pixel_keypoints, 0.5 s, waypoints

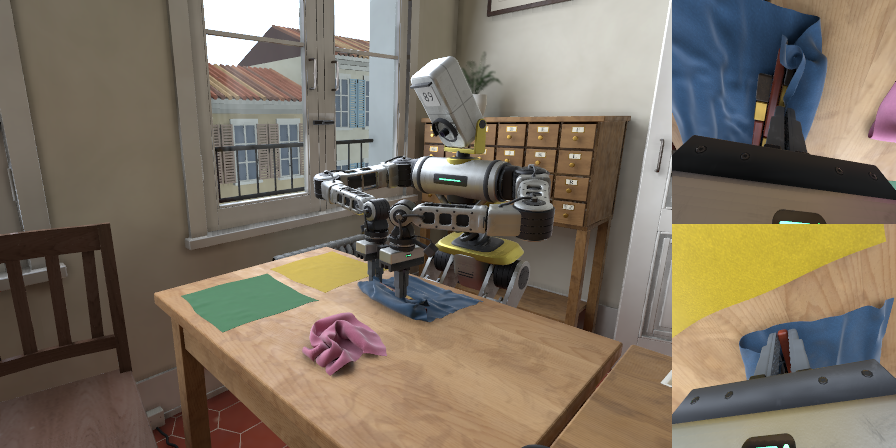R 115 163 1222, 1 97 24, 84 -14 53, 14. L 168 176 1080, 1 97 24, -84 14 -52, 3. Base. Camera 1210, -1 -97 -24

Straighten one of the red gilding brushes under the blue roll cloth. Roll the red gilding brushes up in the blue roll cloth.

R541518497537578499544575496 L564530498560597500565596496 B500500500
